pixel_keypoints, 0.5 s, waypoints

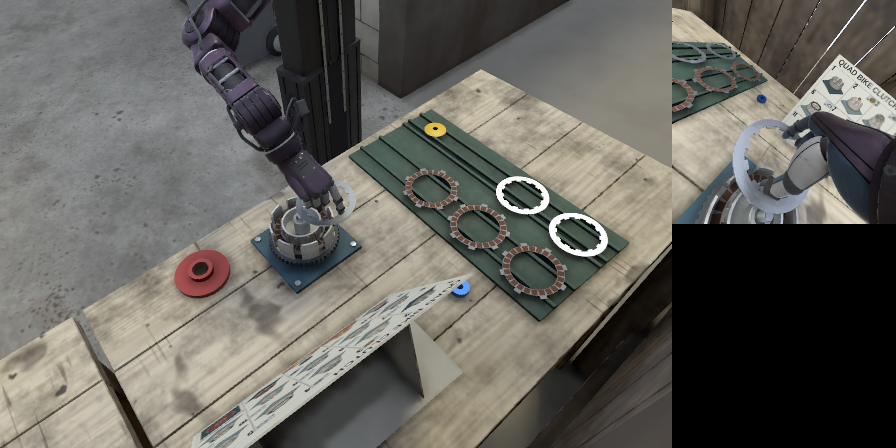R -23 -43 849, 16 53 83, 69 54 -48, 40, tips 14 5 105, 16 81 106, 5 34 54, -8 32 50, -18 32 46. Base. Camera 792, -5 -62 -78

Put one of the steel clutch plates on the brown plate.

R444407532446452532473481527t499490499i501511497m500500500r500500500l501501500 B500500500
